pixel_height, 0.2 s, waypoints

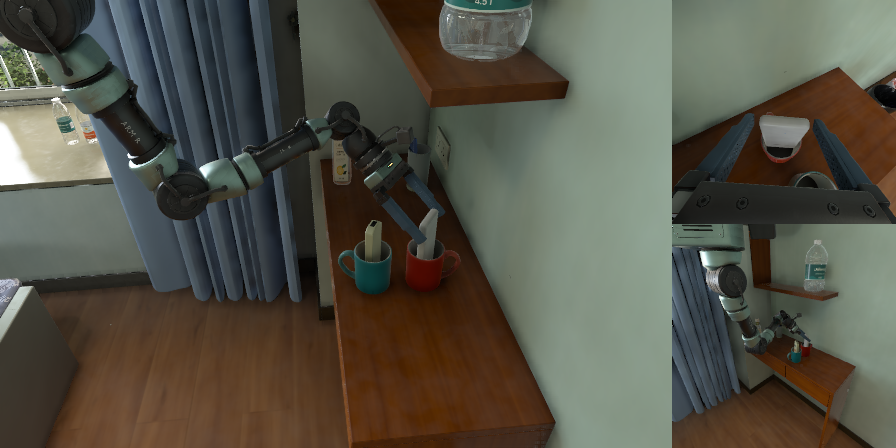R 151 537 694, 64 67 -38, -51 0 -86, 80. Camera 682, -2 61 79, 100 3 0

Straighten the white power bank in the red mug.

R428222146500500500460
